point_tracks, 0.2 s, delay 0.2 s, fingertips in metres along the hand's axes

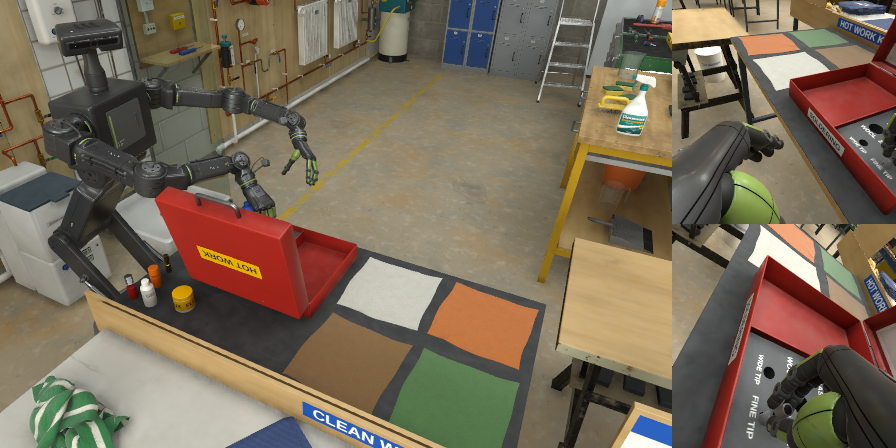R -239 -5 1653, 0 85 53, 73 36 -58, 4, tips 15 37 125, 24 56 125, 6 57 126, -10 43 57, -22 42 52. L -145 -175 1777, -36 93 3, -83 -33 45, 96, tips 15 12 123, 21 -106 124, 4 -106 125, -13 -107 122, -28 -104 102. Base. Camera 996, 1 -83 -56
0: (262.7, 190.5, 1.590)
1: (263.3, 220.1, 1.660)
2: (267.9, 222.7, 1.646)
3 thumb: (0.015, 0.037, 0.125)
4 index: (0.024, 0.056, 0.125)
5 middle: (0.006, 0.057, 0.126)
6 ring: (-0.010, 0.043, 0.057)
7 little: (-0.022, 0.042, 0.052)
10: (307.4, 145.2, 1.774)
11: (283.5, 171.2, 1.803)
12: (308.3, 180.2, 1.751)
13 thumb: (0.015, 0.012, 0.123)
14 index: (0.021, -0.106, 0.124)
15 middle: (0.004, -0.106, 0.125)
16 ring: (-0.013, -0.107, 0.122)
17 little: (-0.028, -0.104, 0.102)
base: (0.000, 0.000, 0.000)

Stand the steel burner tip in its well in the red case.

0: (263.0, 192.9, 1.594)
1: (264.0, 222.5, 1.664)
2: (267.8, 224.7, 1.652)
3 thumb: (0.015, 0.045, 0.123)
4 index: (0.023, 0.052, 0.124)
5 middle: (0.006, 0.053, 0.124)
6 ring: (-0.011, 0.042, 0.058)
7 little: (-0.021, 0.042, 0.052)
